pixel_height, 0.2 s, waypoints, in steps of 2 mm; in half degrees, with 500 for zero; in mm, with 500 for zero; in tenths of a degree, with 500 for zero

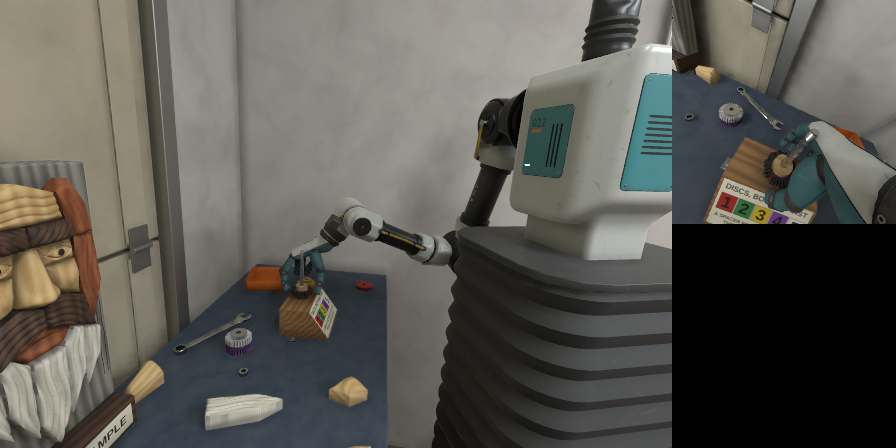R -73 343 763, -5 97 -25, -98 0 22, 65, tips 15 7 124, 24 87 126, 6 87 125, -10 40 66, -21 39 60. Base. Camera 1275, 1 23 97, 100 -4 0

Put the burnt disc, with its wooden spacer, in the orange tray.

R301286466500500500497t500503500i500497500m500497500r500500500l500500500 B500500500
